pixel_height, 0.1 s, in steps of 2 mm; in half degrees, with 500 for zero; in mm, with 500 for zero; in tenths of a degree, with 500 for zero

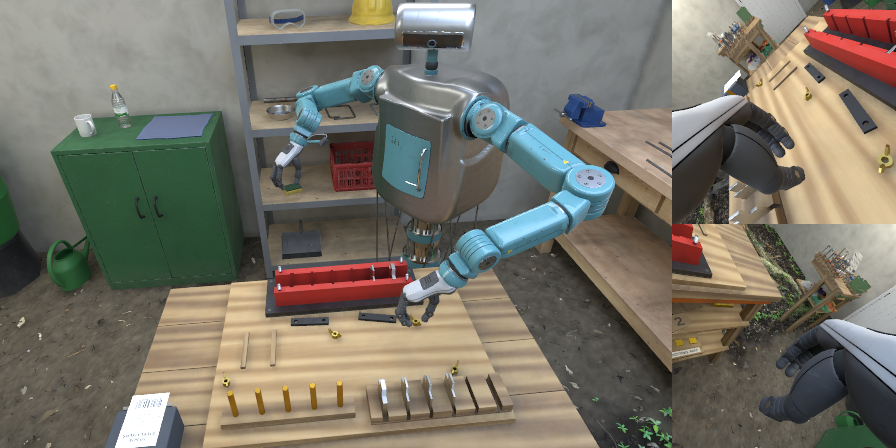R -178 691 1277, 0 100 -1, -82 0 -58, 40, tips 15 19 124, 21 74 126, 4 74 125. L 165 735 698, -3 100 0, 99 3 10, 24, tips 15 -27 124, 21 -66 125, 4 -66 125. Base. Camera 1716, -2 56 83, 100 3 0

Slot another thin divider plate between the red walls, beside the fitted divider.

R288182513500500500501t500500500i500499500m500500500 L429334489500501499501t500501500i500500500m500500500 B500500500
